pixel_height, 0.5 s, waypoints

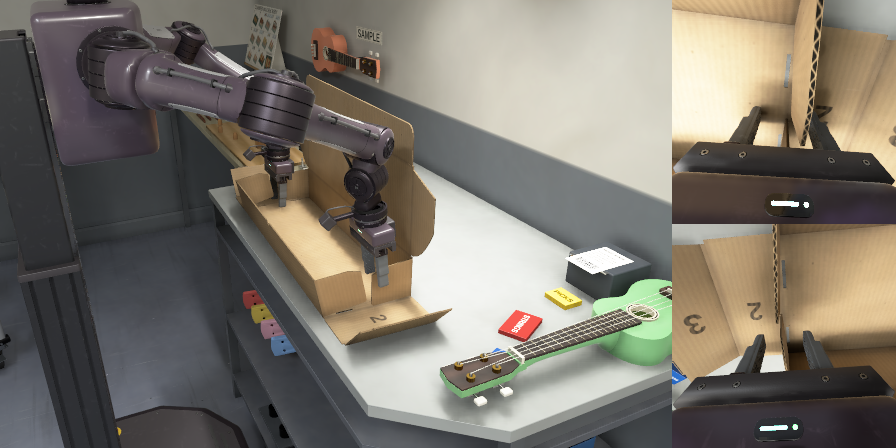R 68 605 1084, 10 99 5, -40 -1 92, 49. L -183 668 1654, -4 100 -2, -40 0 92, 60. Base. Camera 683, -1 41 91, 100 2 0

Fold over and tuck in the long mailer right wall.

R388273117523498524500 L277202001499500504501 B500500500
